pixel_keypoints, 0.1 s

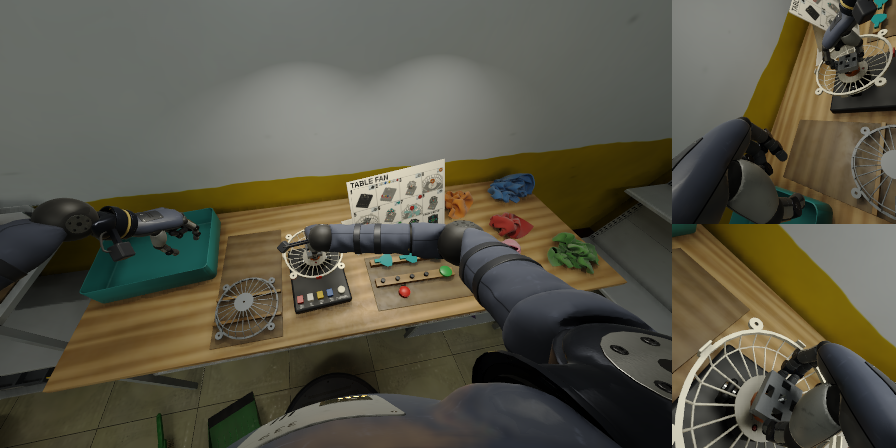R -78 86 776, -1 64 77, -28 -74 61, 46, tips 16 17 124, 24 78 125, 6 78 125, -10 43 56, -22 42 51. L -392 51 582, -7 60 80, -58 63 -52, 26, tips 15 -19 124, 15 -76 125, 6 -44 74, -10 -40 66, -21 -39 60. Camera 786, 0 -64 -77

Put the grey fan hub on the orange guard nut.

R474504503479545508475527497t503532491i499482496m500483495r500500500l501500500 L323484500340539497358518504t500500500i500500500m500500500r500500500l500500500
